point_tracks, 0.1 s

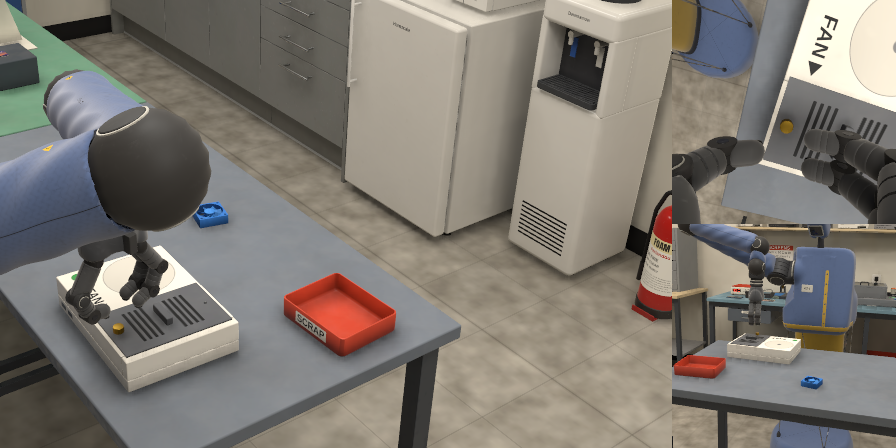R -338 131 1519, -4 86 51, 64 -37 68, 35, tips 0 -30 158, 15 28 160, -15 28 160. Camera 1020, 5 -86 -51
0: (111.8, 241.5, 1.458)
1: (103.4, 314.8, 1.500)
2: (131.5, 299.7, 1.538)
3: (0.000, -0.030, 0.158)
4: (0.015, 0.028, 0.160)
5: (-0.015, 0.028, 0.160)

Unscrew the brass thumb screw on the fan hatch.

0: (111.5, 245.1, 1.464)
1: (105.2, 316.8, 1.509)
2: (128.5, 304.6, 1.539)
3: (0.000, -0.025, 0.158)
4: (0.015, 0.023, 0.160)
5: (-0.015, 0.023, 0.160)
